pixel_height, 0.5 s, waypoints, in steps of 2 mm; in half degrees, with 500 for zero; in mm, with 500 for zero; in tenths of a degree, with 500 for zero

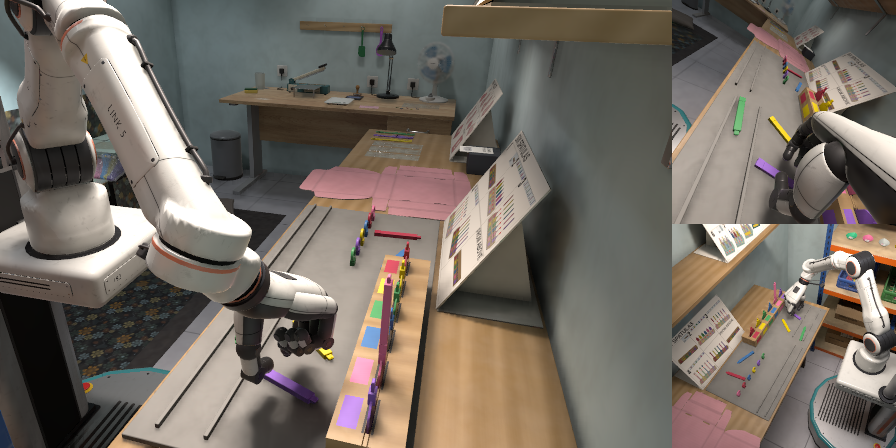R -70 470 531, 0 100 0, 57 0 82, 11, tips 24 44 155, 25 89 157, 9 61 106, -14 57 94, -31 55 84. Base. Camera 1315, 1 42 91, 100 -3 0

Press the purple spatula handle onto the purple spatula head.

R278383404500500500499t500500500i500500500m500500499r500500500l500500500 B500500500
